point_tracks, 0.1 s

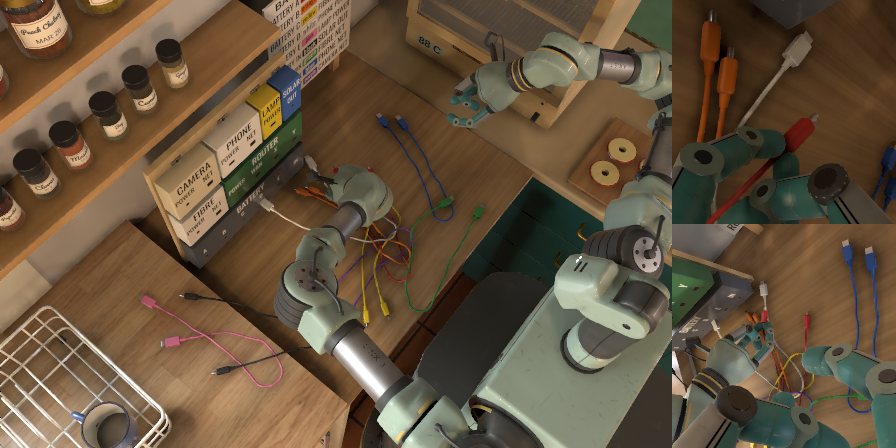R 229 -237 1305, -65 19 74, 72 47 51, 33, tips 0 28 102, 20 11 147, -20 11 147. L 10 -100 1486, -22 -20 95, -23 -94 -25, 15, tips 0 -28 102, 9 -3 145, -8 -3 145. Base. Camera 1333, 2 -45 -89
0: (500.9, 82.6, 1.216)
1: (442.0, 96.2, 1.291)
2: (459.0, 111.3, 1.318)
3: (0.000, 0.028, 0.102)
4: (0.020, 0.011, 0.147)
5: (-0.020, 0.011, 0.147)
10: (352.4, 186.6, 1.371)
11: (337.5, 171.2, 1.481)
12: (341.1, 186.0, 1.490)
13: (0.000, -0.028, 0.102)
14: (0.009, -0.003, 0.145)
15: (-0.008, -0.003, 0.145)
base: (0.000, 0.000, 0.000)

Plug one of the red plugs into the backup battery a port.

0: (500.8, 82.7, 1.216)
1: (441.9, 96.3, 1.291)
2: (458.9, 111.3, 1.318)
4: (0.019, 0.011, 0.146)
5: (-0.021, 0.011, 0.147)
10: (343.5, 199.4, 1.344)
11: (321.2, 186.7, 1.450)
12: (324.6, 194.8, 1.457)
14: (-0.001, -0.002, 0.140)
15: (0.003, -0.001, 0.139)
